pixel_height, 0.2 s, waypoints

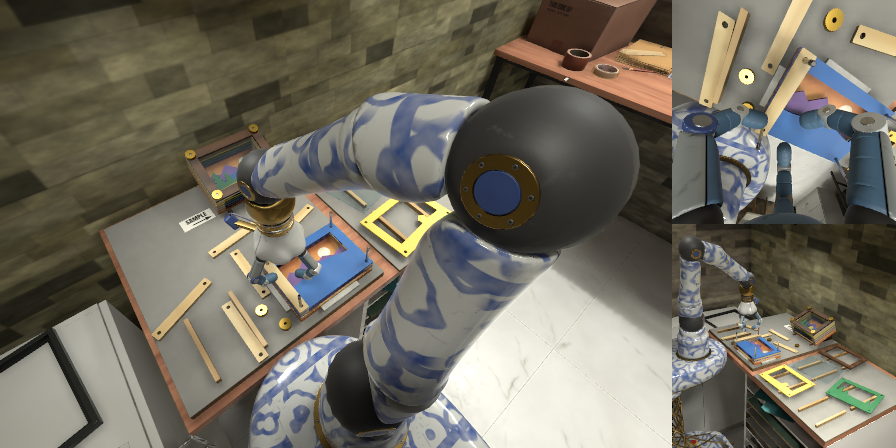R -97 550 340, -1 100 3, 77 -1 63, 39, tips 0 -28 133, 24 13 133, -24 14 133. Base. Camera 663, 0 77 64, 100 0 0

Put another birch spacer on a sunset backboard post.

R285266115500507500499t500501500i500500500m500500500 B500500500
